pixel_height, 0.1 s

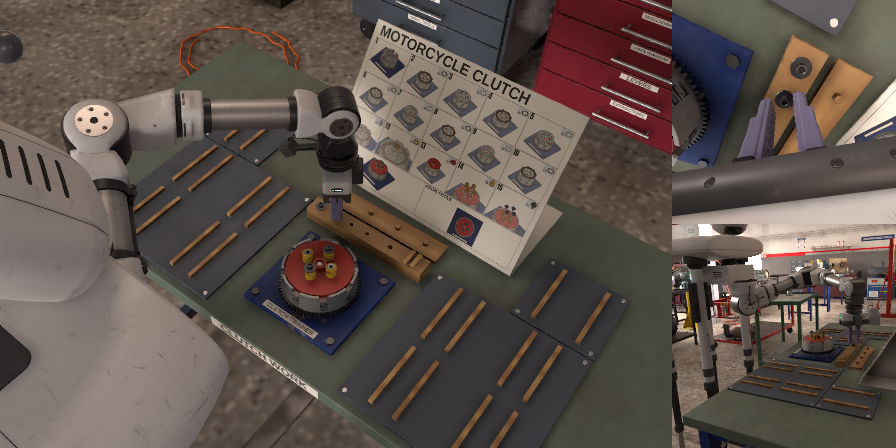R 5 985 885, 0 100 0, -1 0 100, 20. Base. Camera 1026, 0 76 65, 100 0 0

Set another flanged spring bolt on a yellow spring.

R335209036500500500500 B500500500
